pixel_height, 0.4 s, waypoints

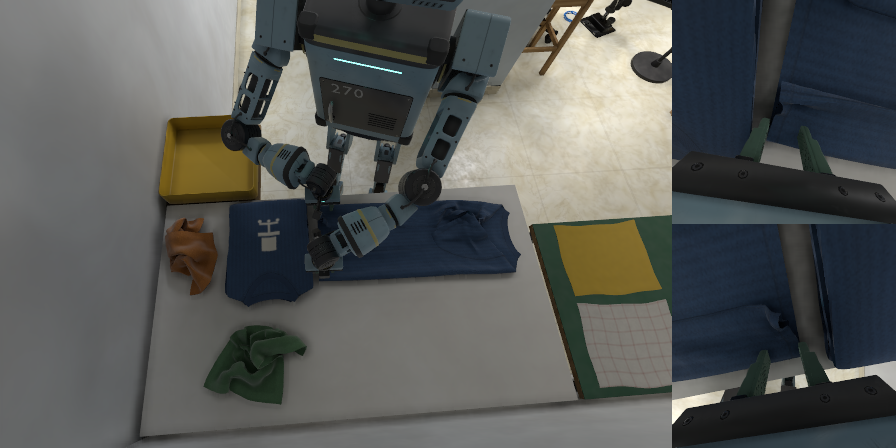R -34 1060 460, 1 100 0, -100 1 -5, 40. L -28 1061 240, 0 100 0, 100 0 5, 40. Base. Camera 1114, 1 94 35, 100 -1 0

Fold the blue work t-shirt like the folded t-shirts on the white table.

R323209040501500501500 L326270039 B500500500
